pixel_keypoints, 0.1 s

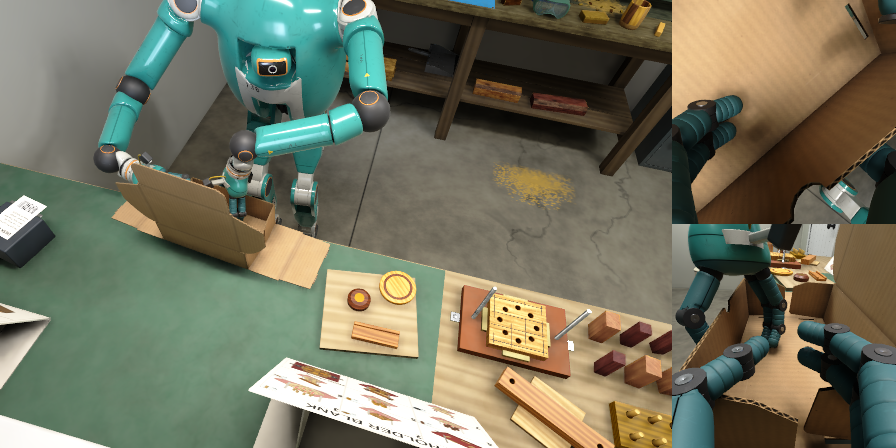R -379 -71 1119, 91 42 -7, -34 64 -69, 21, tips 0 -20 145, 12 18 146, -12 18 147. L -295 -45 1177, -36 58 73, -44 -80 41, 68, tips 0 43 145, 12 -39 146, -12 -46 146. Base. Camera 962, 7 -60 -80

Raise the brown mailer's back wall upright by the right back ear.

R314434511359453513349470509t500498501i500500500m500501500 L400431500385452503397499497t500515502i500483502m500486502 B500500500
